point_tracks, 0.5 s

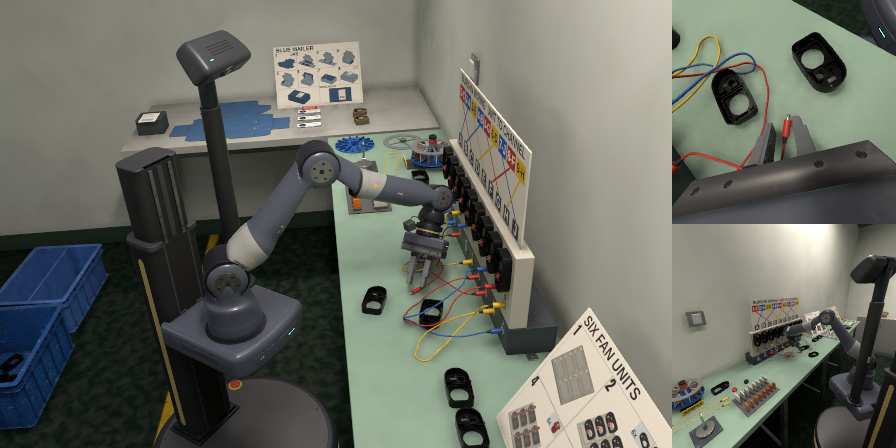R 210 149 1576, -23 97 1, -86 -21 47, 26. Base. Camera 956, -6 -87 -49
0: (426.3, 235.4, 1.575)
1: (423.8, 282.4, 1.565)
2: (407.5, 277.9, 1.587)
base: (0.000, 0.000, 0.000)

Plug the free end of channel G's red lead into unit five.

0: (427.0, 242.7, 1.593)
1: (424.1, 289.1, 1.575)
2: (407.8, 284.7, 1.597)
